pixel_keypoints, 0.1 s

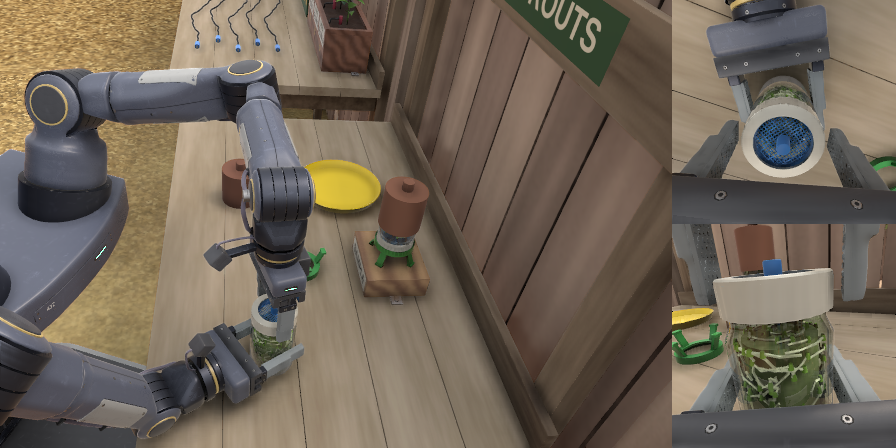R -87 179 891, 78 -33 54, 62 56 -55, 70. L -95 132 837, -12 76 64, -40 -63 67, 80. Camera 764, 12 -76 -63

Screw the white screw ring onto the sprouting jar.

R379716501432640498459689504 L441543499414602486460656513
